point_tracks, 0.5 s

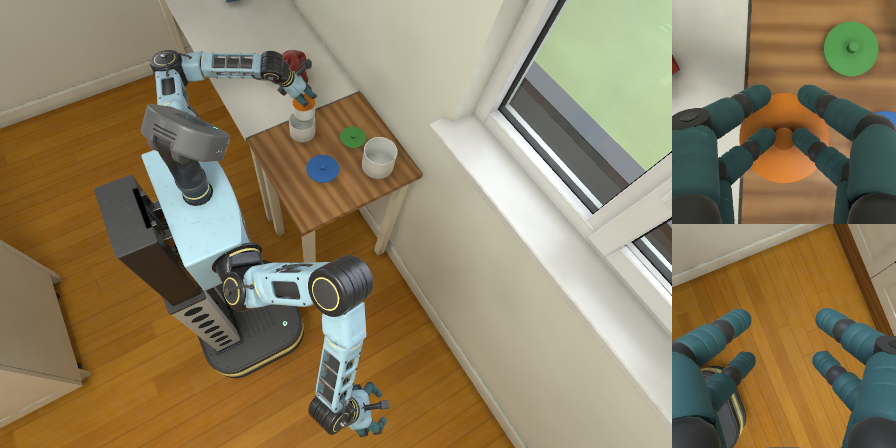R 94 462 1076, 49 32 81, 13 89 -43, 45, tips 19 -31 131, 19 30 131, -19 31 131, -19 -31 131. L -98 -441 1477, 42 13 90, 52 77 -35, 18, tips 19 17 131, 19 -17 131, -19 -14 130, -19 14 130. Base. Camera 2125, 4 -43 -90
0: (350.5, 408.9, 0.979)
1: (370.3, 393.7, 1.090)
2: (374.8, 421.5, 1.062)
3: (0.019, -0.031, 0.131)
4: (0.019, 0.030, 0.131)
5: (-0.019, 0.031, 0.131)
6: (-0.019, -0.031, 0.131)
10: (288.3, 79.7, 1.369)
11: (309.2, 98.2, 1.470)
12: (303.6, 90.9, 1.484)
13: (0.019, 0.017, 0.131)
14: (0.019, -0.017, 0.131)
15: (-0.019, -0.014, 0.130)
16: (-0.019, 0.014, 0.130)
base: (0.000, 0.000, 0.000)

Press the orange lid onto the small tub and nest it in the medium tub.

0: (350.9, 408.9, 0.979)
1: (370.6, 393.6, 1.090)
2: (375.0, 421.5, 1.063)
5: (-0.019, 0.030, 0.131)
10: (286.4, 94.7, 1.422)
11: (306.5, 111.9, 1.523)
12: (301.3, 104.7, 1.536)
14: (0.019, -0.018, 0.131)
15: (-0.019, -0.002, 0.126)
16: (-0.019, 0.003, 0.125)
